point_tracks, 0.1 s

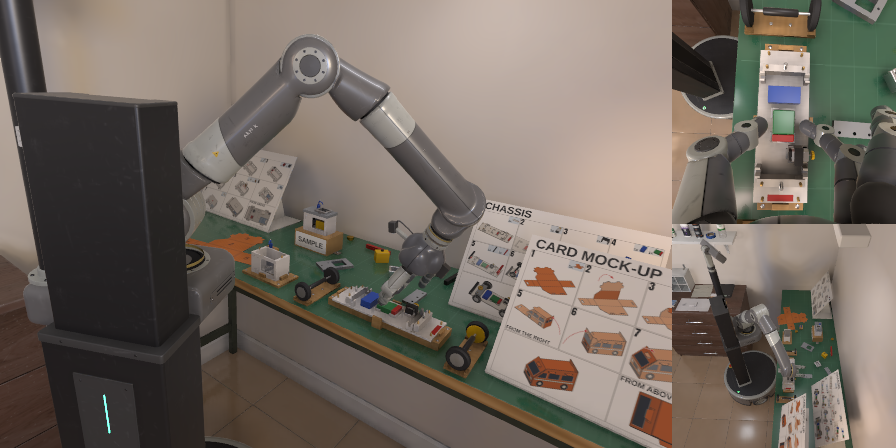R 135 162 976, -43 72 55, 59 -24 77, 43, tips 0 -34 176, 30 115 165, 0 32 178, -30 112 167. Base. Camera 539, 7 -94 -33
0: (418.8, 257.2, 0.909)
1: (385.0, 295.9, 0.951)
2: (397.8, 286.2, 1.000)
3: (0.000, -0.034, 0.176)
4: (0.030, 0.115, 0.165)
5: (0.000, 0.032, 0.178)
6: (-0.030, 0.112, 0.167)
base: (0.000, 0.000, 0.000)

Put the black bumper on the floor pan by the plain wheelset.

0: (418.9, 257.4, 0.910)
1: (385.0, 295.9, 0.952)
2: (397.7, 286.4, 1.000)
4: (0.030, 0.124, 0.158)
6: (-0.030, 0.124, 0.158)
